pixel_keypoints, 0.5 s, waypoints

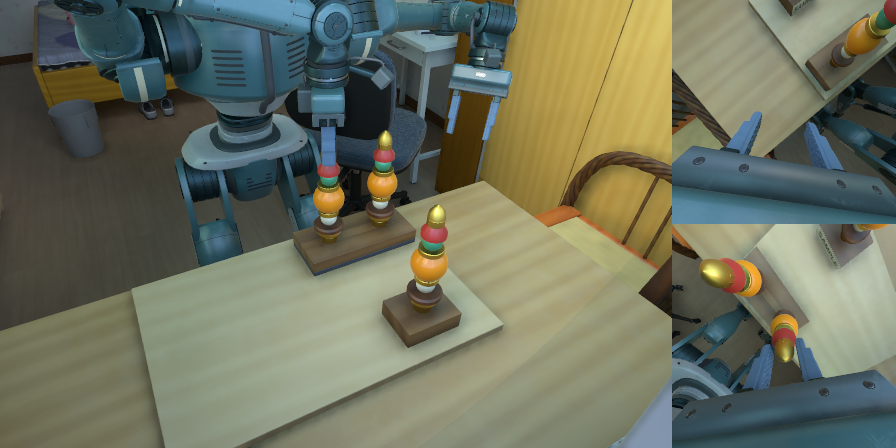R -13 -119 778, 0 79 62, 3 62 -79, 32. L 266 -187 940, -17 95 26, -91 -25 32, 60. Base. Camera 1404, 0 -79 -62

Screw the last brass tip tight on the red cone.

R490287500477386485506397515 L646268500
